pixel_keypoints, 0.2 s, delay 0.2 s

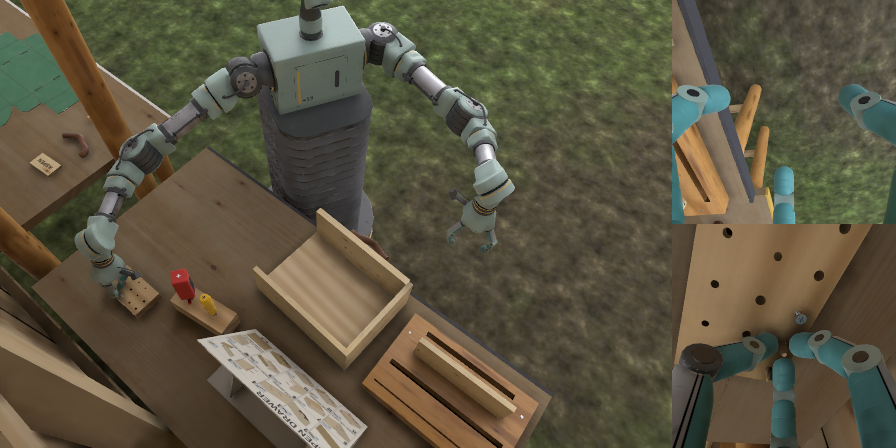R -660 192 1428, -14 62 77, -69 50 -53, 12, tips 0 -14 146, 12 7 146, -12 7 146. L 375 34 1350, -2 53 85, 27 -82 51, 89, tips 0 53 147, 45 -26 146, -45 -26 147. Base. Camera 2141, 2 -52 -86

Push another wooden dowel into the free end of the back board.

R270562501284592500276598503t500505500i496498500m503499500 L642482500633491502628543498t500501500i500500500m500500500 B500500500
